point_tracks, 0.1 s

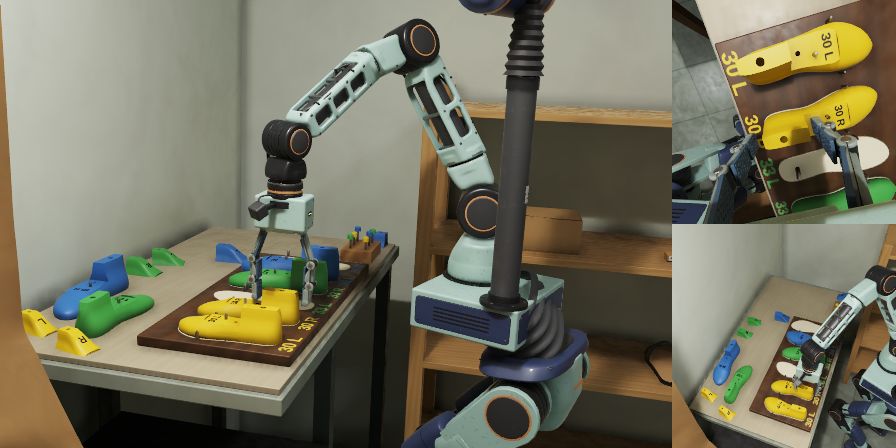R -100 125 1346, -5 97 23, -97 -11 24, 83. Base. Camera 507, 3 -98 -22
0: (282.8, 227.4, 1.319)
1: (307.4, 294.4, 1.334)
2: (254.2, 287.2, 1.359)
base: (0.000, 0.000, 0.000)

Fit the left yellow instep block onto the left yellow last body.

0: (282.8, 222.4, 1.317)
1: (307.4, 289.5, 1.332)
2: (254.2, 282.4, 1.357)
